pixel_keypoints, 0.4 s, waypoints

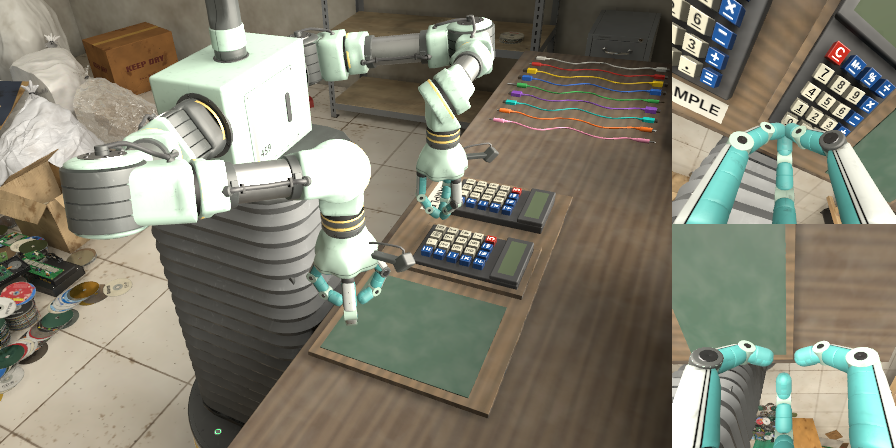R 22 126 913, 8 82 57, -85 35 -39, 26, tips 0 -21 132, 19 11 132, -18 10 133. L 204 -26 1181, 7 81 58, 55 45 -71, 0, tips 0 9 146, 6 -3 147, -7 -3 147. Base. Camera 744, -8 -82 -57

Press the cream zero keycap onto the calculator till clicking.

R508528500528613501500632499t500500500i500500500m500500500 L604424511607507508598498511t500497499i494503497m504502498 B500500500
